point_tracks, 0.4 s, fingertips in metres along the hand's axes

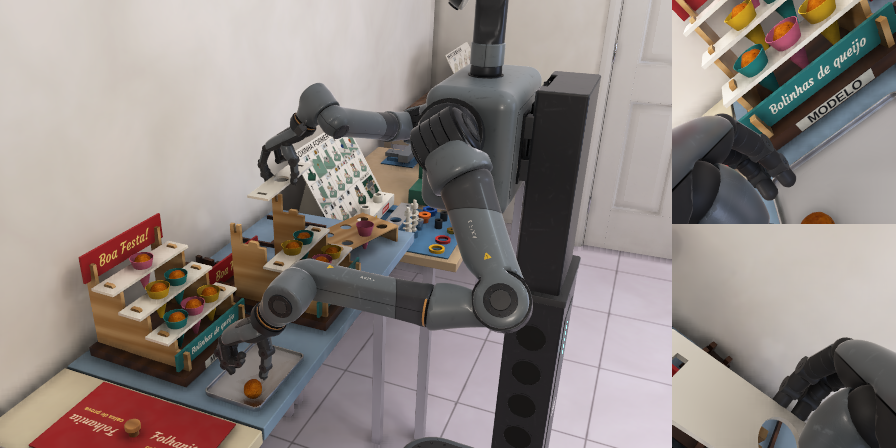R -138 -116 1633, 2 91 42, -91 -16 38, 52, tips 16 11 124, 26 79 125, 6 80 124, -13 42 57. L -166 273 1249, 1 91 42, 91 17 -38, 46, tips 17 -16 124, 26 -78 125, 6 -78 125, -13 -40 67. Base. Camera 837, -1 -91 -42
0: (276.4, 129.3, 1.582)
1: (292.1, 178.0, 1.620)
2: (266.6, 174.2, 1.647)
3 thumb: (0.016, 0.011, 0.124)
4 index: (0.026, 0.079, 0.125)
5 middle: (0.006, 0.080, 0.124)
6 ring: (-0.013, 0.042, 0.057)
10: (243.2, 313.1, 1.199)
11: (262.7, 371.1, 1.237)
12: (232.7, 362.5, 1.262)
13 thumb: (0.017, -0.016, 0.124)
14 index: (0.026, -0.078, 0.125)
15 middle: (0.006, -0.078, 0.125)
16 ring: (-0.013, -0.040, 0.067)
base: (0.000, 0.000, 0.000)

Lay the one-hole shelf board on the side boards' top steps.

0: (276.9, 150.8, 1.515)
1: (290.7, 200.5, 1.555)
2: (269.5, 197.2, 1.577)
3 thumb: (0.017, 0.020, 0.124)
4 index: (0.027, 0.074, 0.124)
5 middle: (0.006, 0.076, 0.124)
6 ring: (-0.013, 0.041, 0.058)
10: (243.1, 313.1, 1.198)
11: (262.7, 371.1, 1.237)
12: (232.6, 362.5, 1.262)
13 thumb: (0.017, -0.015, 0.124)
14 index: (0.027, -0.078, 0.125)
